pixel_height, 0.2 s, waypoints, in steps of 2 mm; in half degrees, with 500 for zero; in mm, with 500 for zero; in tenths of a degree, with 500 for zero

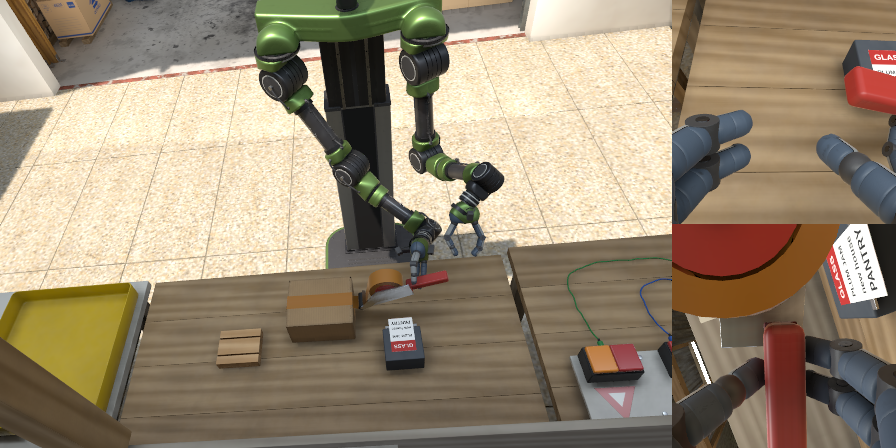R 98 1309 835, -22 16 -96, 24 97 11, 16, tips 0 -17 144, 12 17 146, -12 15 146. L 256 1249 900, -5 69 -72, -100 0 6, 40, tips 0 29 145, 12 -28 147, -12 -28 147. Base. Camera 2273, -9 76 64, 99 12 0

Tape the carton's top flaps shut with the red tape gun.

R416283478500500506485t500524488i500480491m500481492 L464250512500500500501t500500500i500500500m500500500 B500500500
